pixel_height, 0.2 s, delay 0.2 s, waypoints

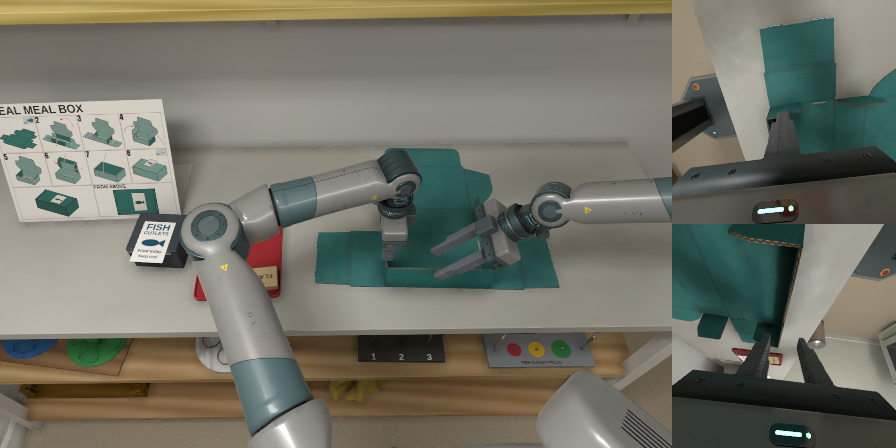R 210 857 547, -67 74 0, 0 0 -100, 50. L 103 885 587, 0 100 0, 1 0 100, 0. Base. Camera 972, -1 80 61, 100 1 0

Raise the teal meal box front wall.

R437266095500501499486 L386254081500500500500 B500500500
